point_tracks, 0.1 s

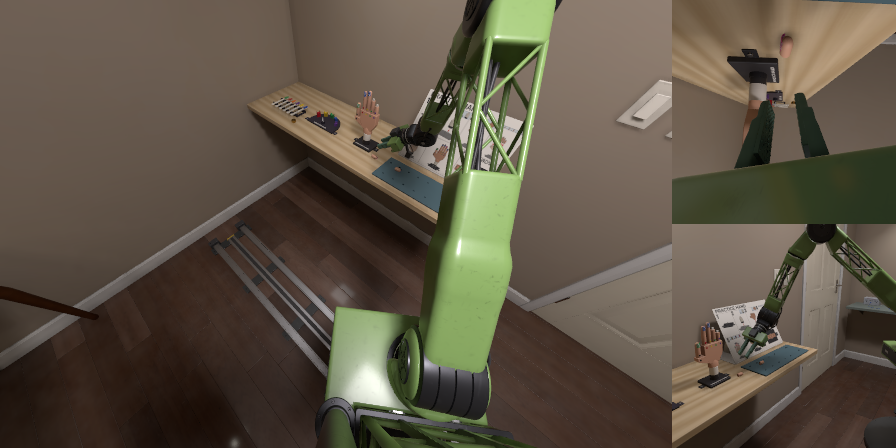R 205 -371 1038, -57 -9 82, -53 80 -28, 27. Base. Camera 725, 0 -58 -82
0: (400.1, 137.2, 0.940)
1: (381.6, 139.5, 1.045)
2: (376.8, 146.6, 1.032)
base: (0.000, 0.000, 0.000)

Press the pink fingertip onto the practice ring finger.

0: (398.2, 142.2, 0.956)
1: (381.1, 144.0, 1.063)
2: (375.4, 149.8, 1.048)
